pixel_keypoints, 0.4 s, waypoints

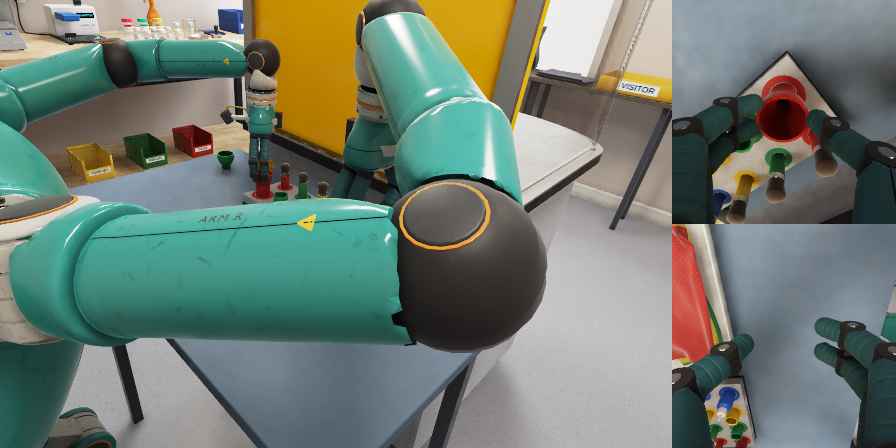R 40 4 555, -7 86 50, -70 31 -64, 49, tips 0 -34 145, 12 33 147, -12 33 147. L -164 -117 942, -8 87 49, -3 -49 87, 36, tips 0 27 145, 12 -25 147, -12 -27 147. Base. Camera 470, 7 -86 -50

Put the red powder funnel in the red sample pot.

R540370501547490502511516497t500500500i500500500m500501500 L425340501427411506424430495t500508500i500492500m500493500 B500500500
